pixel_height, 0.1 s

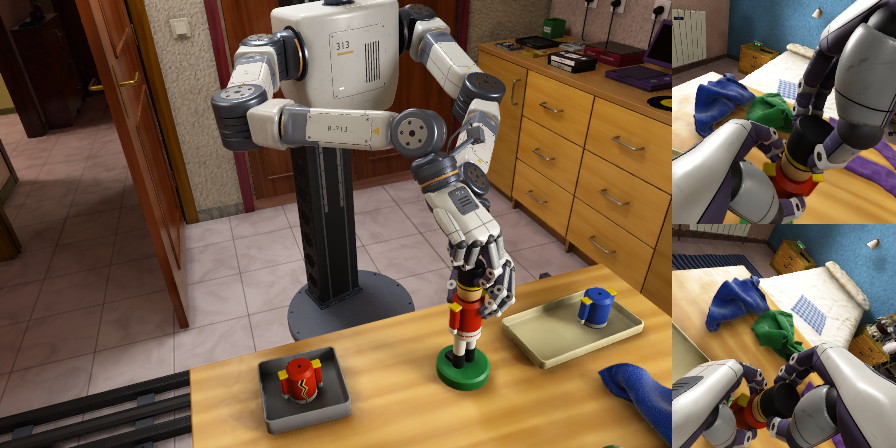R 173 475 609, 0 100 0, 56 0 -83, 31, tips 13 24 124, 24 70 125, 6 70 125, -10 42 56, -22 41 51. L 177 544 612, -50 61 -61, -77 0 64, 40, tips 16 -18 124, 25 -74 125, 7 -74 125, -10 -43 56, -22 -41 51. Base. Camera 697, -4 53 85, 100 7 0

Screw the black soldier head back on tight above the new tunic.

R472269222500528500485t507535487i497482495m500485495r500500500l500500500 L469304148500500500485t503464489i497519495m499518494r500500500l501500500 B500500500
